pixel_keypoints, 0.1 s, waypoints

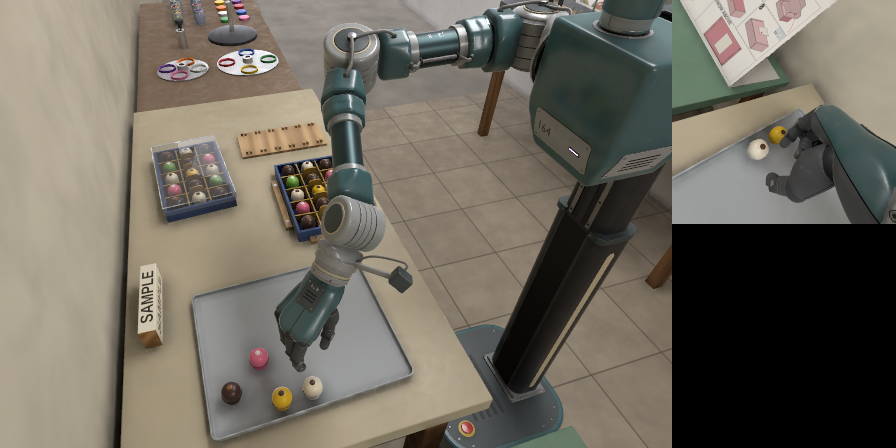R -36 203 707, -2 74 67, -66 49 -57, 22, tips 15 21 125, 15 73 126, 6 43 74, -10 41 66, -22 39 59. Base. Camera 1559, 0 -73 -68

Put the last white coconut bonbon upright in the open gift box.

R475658495485710497469740494t500499500i500499499m500500500r500500500l500500500 B500500499
